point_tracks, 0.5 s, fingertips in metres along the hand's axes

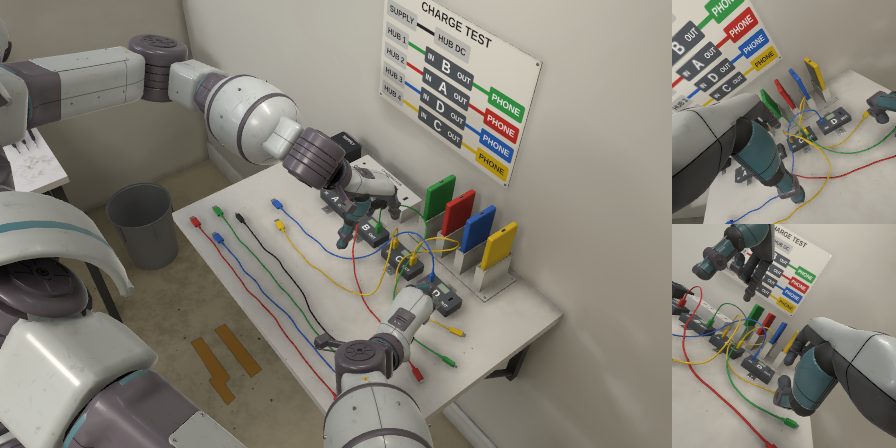R 161 179 1181, 36 23 91, 51 -86 2, 10, tips 24 37 133, 26 80 136, 9 54 93. L 68 5 1236, 0 69 73, -81 43 -41, 79, tips 21 9 153, 21 -126 154, 8 -55 93. Base. Camera 1882, 0 -69 -73
0: (402.6, 309.5, 1.072)
1: (414.7, 322.8, 1.181)
2: (422.5, 309.4, 1.181)
3 thumb: (0.024, 0.037, 0.133)
4 index: (0.026, 0.080, 0.136)
5 middle: (0.009, 0.054, 0.093)
10: (371.5, 181.6, 1.149)
11: (349.1, 236.3, 1.216)
12: (387.7, 215.3, 1.257)
13 thumb: (0.021, 0.009, 0.153)
14 index: (0.021, -0.126, 0.154)
15 middle: (0.008, -0.055, 0.093)
base: (0.000, 0.000, 0.000)

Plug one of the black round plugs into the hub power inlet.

0: (402.0, 317.2, 1.064)
1: (411.1, 335.7, 1.170)
2: (418.9, 324.8, 1.172)
3 thumb: (0.024, 0.039, 0.133)
4 index: (0.026, 0.077, 0.134)
5 middle: (0.009, 0.054, 0.092)
10: (364.3, 188.8, 1.147)
11: (349.6, 246.8, 1.205)
12: (384.1, 227.7, 1.241)
13 thumb: (0.021, 0.000, 0.153)
14 index: (0.022, -0.118, 0.155)
15 middle: (0.008, -0.054, 0.093)
